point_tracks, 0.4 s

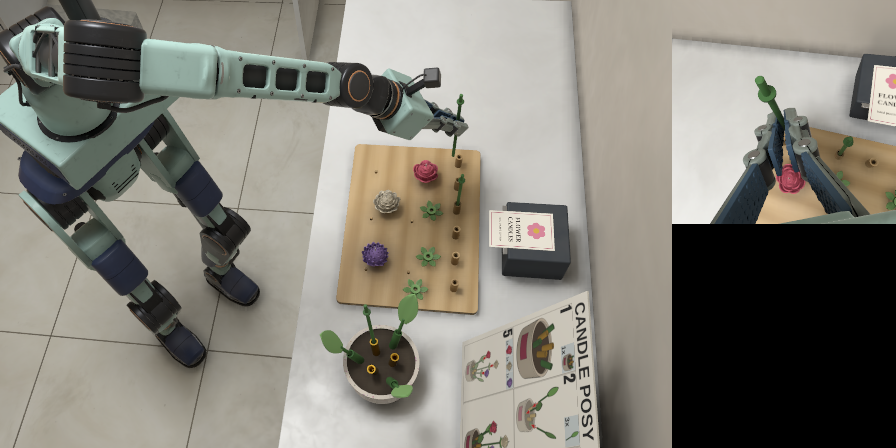R 211 -177 1187, 71 11 69, 35 80 -49, 4. Camera 1162, -7 -48 -87
0: (411.0, 108.2, 1.104)
1: (450.9, 118.4, 1.193)
2: (456.9, 128.4, 1.181)

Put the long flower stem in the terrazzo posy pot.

0: (382.0, 123.0, 1.035)
1: (430.2, 140.3, 1.118)
2: (433.6, 149.6, 1.107)
